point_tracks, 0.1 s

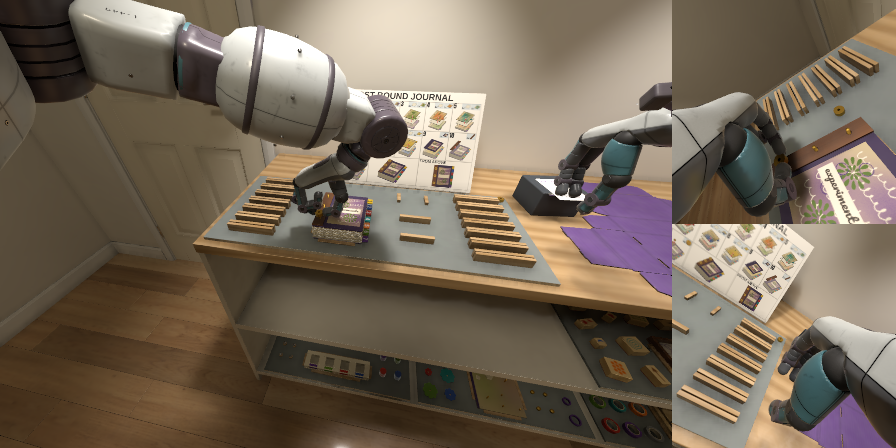R 449 -53 464, 0 79 61, 19 -60 78, 40, tips 22 28 153, 30 88 154, 6 88 154. L -42 -20 601, -3 79 61, 99 11 -9, 5, tips 24 -39 133, 27 -73 136, 9 -56 81. Base. Camera 412, 0 -79 -61
0: (622.2, 128.2, 0.390)
1: (586.3, 203.1, 0.440)
2: (568.0, 186.6, 0.487)
3: (0.022, 0.028, 0.153)
4: (0.030, 0.088, 0.154)
5: (0.006, 0.088, 0.154)
10: (316.6, 168.6, 0.528)
11: (322.5, 215.3, 0.600)
12: (312.3, 214.2, 0.602)
13: (0.024, -0.039, 0.133)
14: (0.027, -0.073, 0.136)
15: (0.009, -0.056, 0.081)
base: (0.000, 0.000, 0.000)

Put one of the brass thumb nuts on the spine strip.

0: (622.3, 128.2, 0.390)
1: (586.4, 203.1, 0.440)
2: (568.1, 186.6, 0.487)
10: (316.7, 169.8, 0.529)
11: (321.5, 216.1, 0.601)
12: (313.4, 215.2, 0.603)
13: (0.025, -0.043, 0.132)
14: (0.028, -0.069, 0.134)
